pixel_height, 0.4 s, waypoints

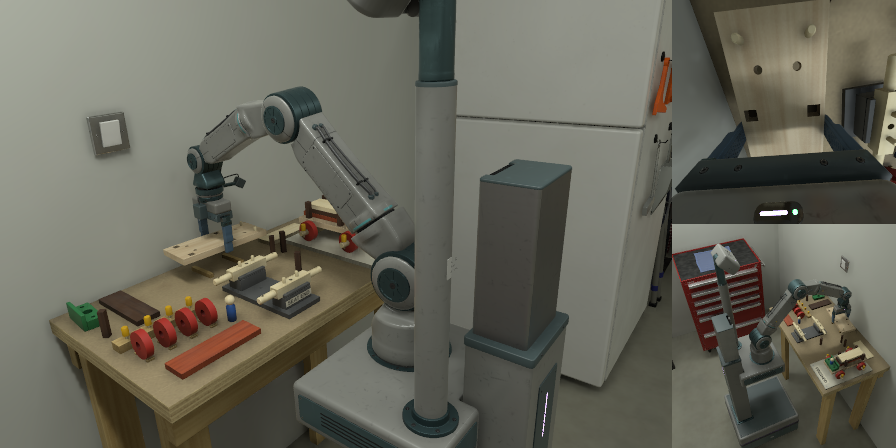R -336 500 1253, 0 100 0, 71 0 -70, 100. Base. Camera 575, -2 35 94, 100 5 0

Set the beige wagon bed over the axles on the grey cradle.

R231236111500561499490
